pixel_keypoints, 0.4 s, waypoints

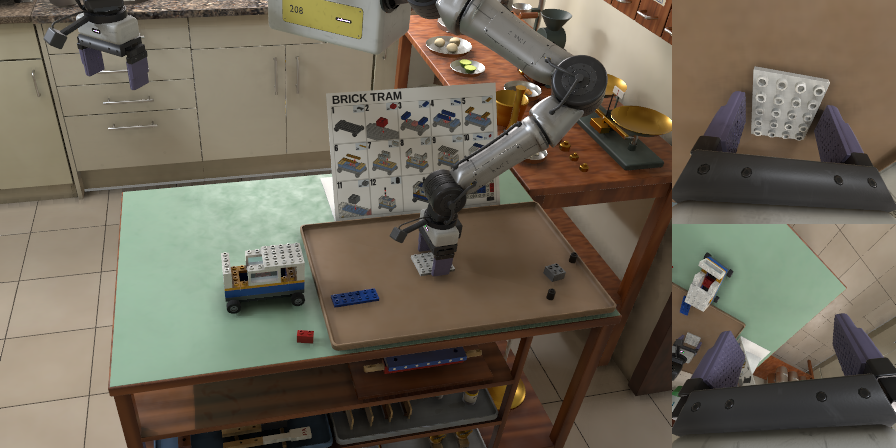R -393 -270 1181, -4 79 61, -88 -31 35, 94. L 214 73 1445, -4 79 61, -25 -60 76, 74. Base. Camera 958, 4 -79 -61

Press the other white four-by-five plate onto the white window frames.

R269175500 L603483500591538490601560511 B500500500
